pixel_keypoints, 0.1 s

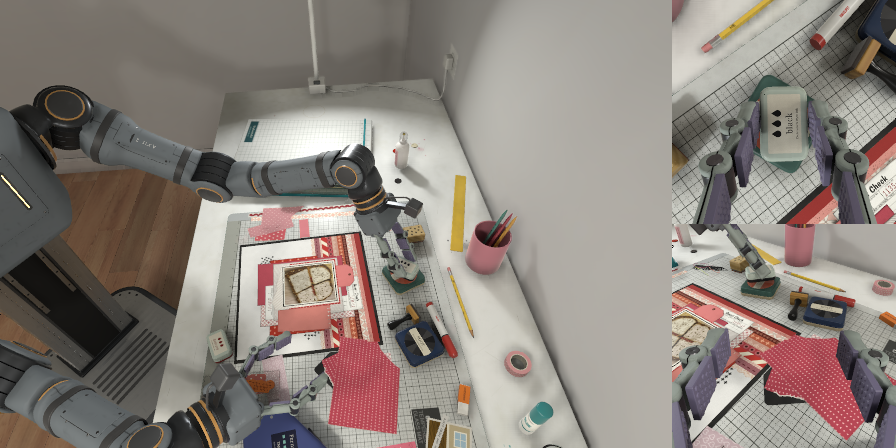R -54 211 630, 74 -34 58, 66 55 -51, 78. L 137 76 829, 47 79 40, -54 61 -58, 36. Camera 743, -4 -66 -75

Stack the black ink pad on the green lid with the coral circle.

R396771500 L542488513565562524569553499
